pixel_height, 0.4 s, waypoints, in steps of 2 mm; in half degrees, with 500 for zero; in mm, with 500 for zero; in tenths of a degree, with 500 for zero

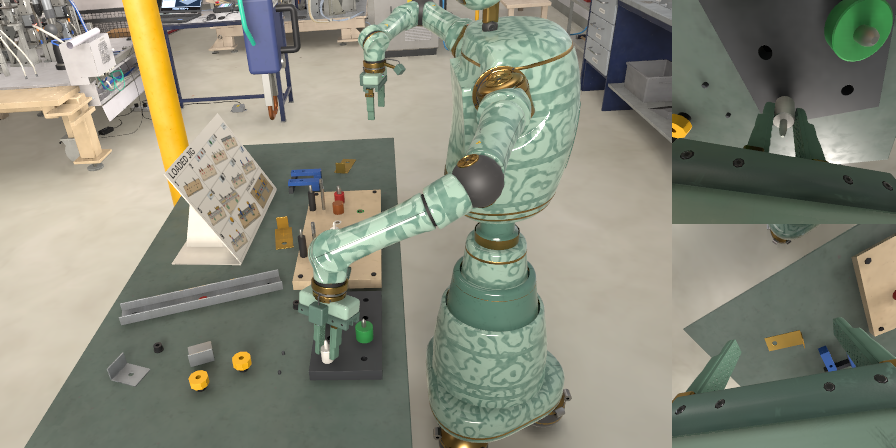R 77 615 1742, -1 100 0, -32 0 -95, 110. L -80 784 857, -12 98 -17, 83 1 -56, 23. Base. Camera 1693, -4 50 86, 100 8 0

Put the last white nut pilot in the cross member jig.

R375108539 L325334471500501500477 B500500500
